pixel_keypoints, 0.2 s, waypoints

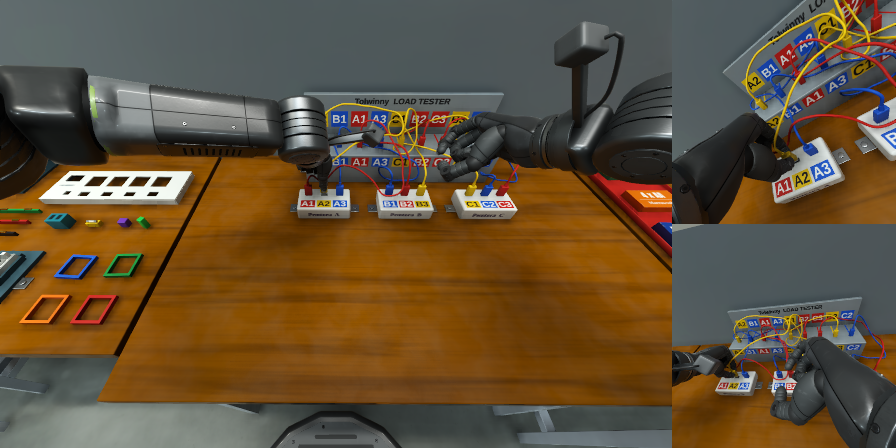R 160 -100 399, -68 34 65, 23 -74 63, 15, tips 17 25 107, 17 68 107, 7 44 74, -10 40 66, -21 39 59. L -28 -91 551, 5 60 80, 6 80 -60, 0, tips 15 -37 125, 16 -56 126, 7 -45 63, -10 -43 56, -22 -42 51. Base. Head 0 36. Camera 429, 0 -65 -76

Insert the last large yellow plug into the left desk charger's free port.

R685337500598417496598396504t500500500i500500500m500500500r500500500l499500500 L482371510487445508486436508t501487495i502513495m500500501r500501501l500500500 B500500500 E499500
